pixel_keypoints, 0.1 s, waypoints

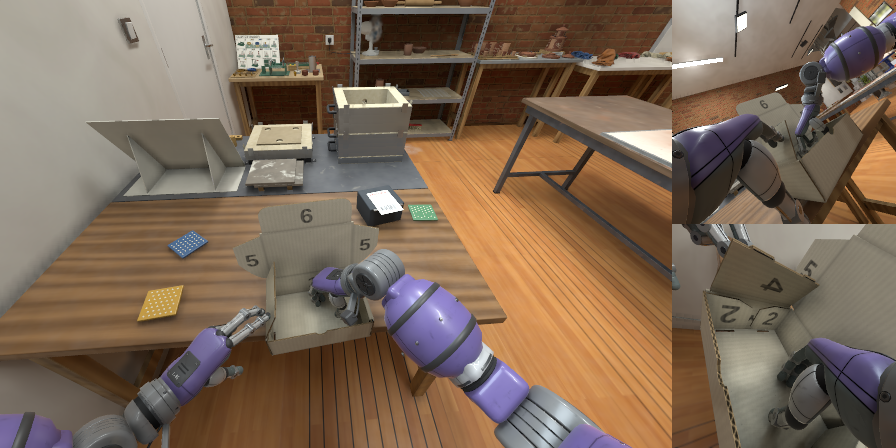R -17 196 615, 0 75 66, -78 -42 47, 39, tips 15 20 125, 24 74 125, 6 74 125, -10 40 66. L -164 227 492, 40 14 90, -40 92 4, 96, tips 15 12 123, 23 -107 124, 6 -107 125, -10 -41 66. Base. Head -4 42. Camera 1313, 0 -75 -66

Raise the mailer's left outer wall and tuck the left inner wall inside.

R492579510501634512485616506t500501499i499499500m500500500r500500500 L358704507403712503426637504t500491501i501510501m500511500r500500500 B500500500
